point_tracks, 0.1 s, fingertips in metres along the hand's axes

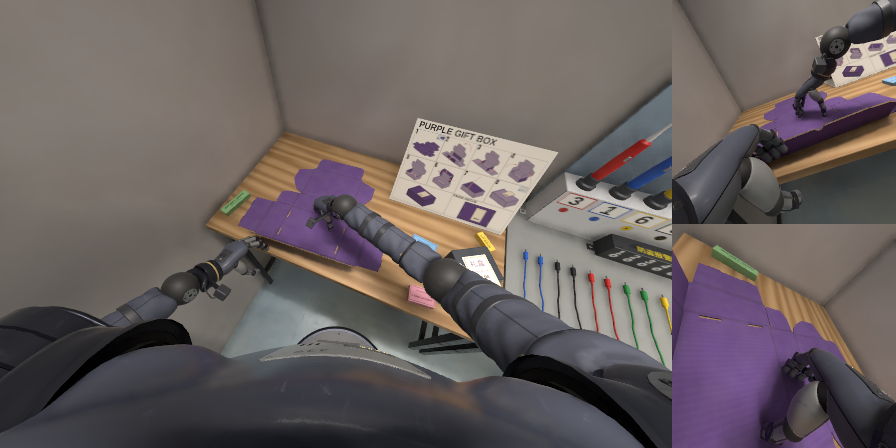R -45 -20 836, -2 50 87, -52 -74 42, 78, tips 17 -1 124, 21 92 125, 4 92 125, -12 93 122, -28 94 107. L -234 109 691, 40 30 87, -25 94 -22, 57, tips 15 -11 124, 21 -83 125, 4 -83 125, -12 -83 122, -28 -86 109. Base. Head 5 59. Camera 722, 0 -52 -86
0: (321.8, 198.5, 0.732)
1: (329.6, 227.5, 0.815)
2: (316.6, 208.3, 0.856)
3 thumb: (0.017, -0.001, 0.124)
4 index: (0.021, 0.092, 0.125)
5 middle: (0.004, 0.092, 0.125)
6 ring: (-0.012, 0.093, 0.122)
7 little: (-0.028, 0.094, 0.107)
10: (227.6, 250.5, 0.587)
11: (255.2, 270.5, 0.683)
12: (263.3, 246.2, 0.699)
13 thumb: (0.015, -0.011, 0.124)
14 index: (0.021, -0.083, 0.125)
15 middle: (0.004, -0.083, 0.125)
16 ring: (-0.012, -0.083, 0.122)
17 little: (-0.028, -0.086, 0.109)
base: (0.000, 0.000, 0.000)
head: (0.087, 1.027)

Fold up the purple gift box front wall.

0: (322.8, 200.5, 0.736)
1: (330.3, 229.2, 0.820)
2: (317.3, 209.5, 0.861)
3 thumb: (0.019, -0.002, 0.124)
5 middle: (0.004, 0.091, 0.125)
10: (219.9, 251.6, 0.595)
11: (250.3, 273.4, 0.683)
12: (258.9, 248.3, 0.702)
13 thumb: (0.015, -0.009, 0.124)
15 middle: (0.004, -0.084, 0.125)
16 ring: (-0.012, -0.084, 0.122)
